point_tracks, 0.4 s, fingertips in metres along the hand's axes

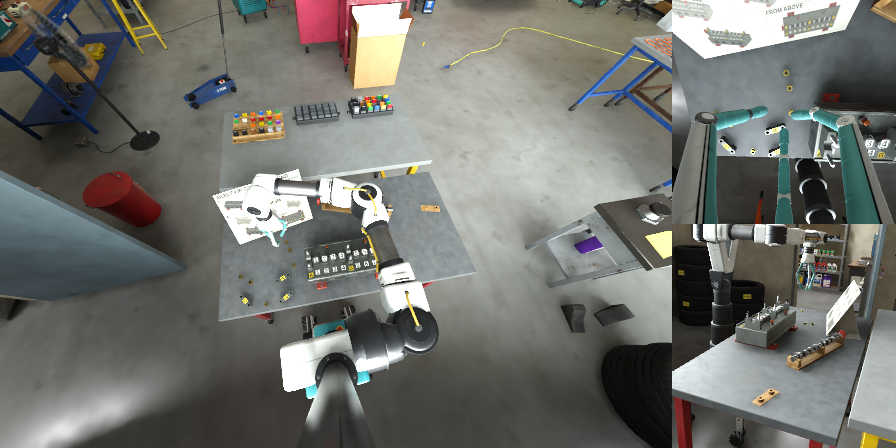R -260 61 992, 0 46 89, 95 27 -14, 36, tips 0 -35 200, 18 10 199, -16 9 199. Base. Camera 1137, 1 -46 -89
0: (269.3, 224.5, 0.885)
1: (270.5, 235.1, 0.995)
2: (282.2, 238.6, 0.988)
3 thumb: (0.000, -0.035, 0.200)
4 index: (0.018, 0.010, 0.199)
5 middle: (-0.016, 0.009, 0.199)
base: (0.000, 0.000, 0.000)

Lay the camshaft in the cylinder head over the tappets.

0: (271.5, 224.1, 0.884)
1: (272.2, 234.7, 0.994)
2: (284.0, 238.3, 0.987)
3 thumb: (0.000, -0.035, 0.199)
base: (0.000, -0.003, 0.000)
